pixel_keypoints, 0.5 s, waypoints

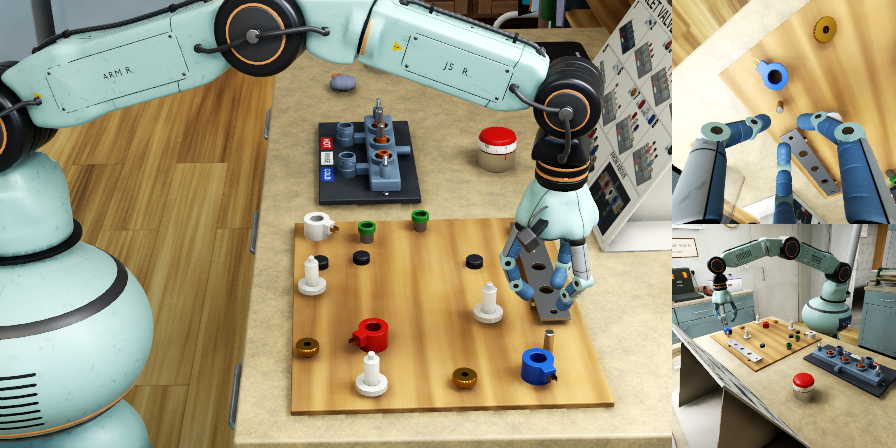R 258 79 1328, 1 87 50, -48 -44 76, 36, tips 0 -26 146, 23 13 146, -22 13 146. Base. Camera 1697, -2 -87 -50

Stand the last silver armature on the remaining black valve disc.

R722493505729639504699603506t500500500i501501500m500500500 B500500500
